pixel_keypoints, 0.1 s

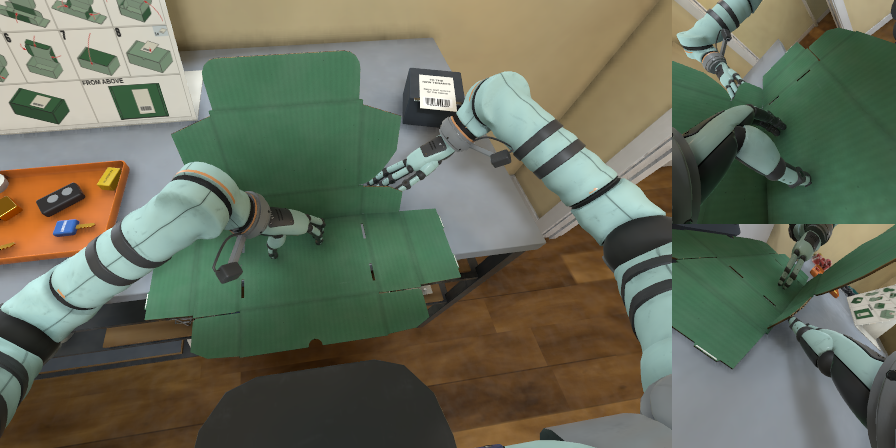R 158 -70 597, 1 60 80, -100 8 -5, 25, tips 46 87 63, 23 121 81, 3 129 85. L -70 39 518, -2 50 86, -92 33 -22, 67, tips 12 0 105, 17 -80 105, 3 -80 105. Base. Head -8 50. Camera 1303, 2 -50 -86

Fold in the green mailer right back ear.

R588379474592446481572450490t500500500i499500501m500500500 L450480519434549514483521516t501503499i500499500m501499501 B500500500
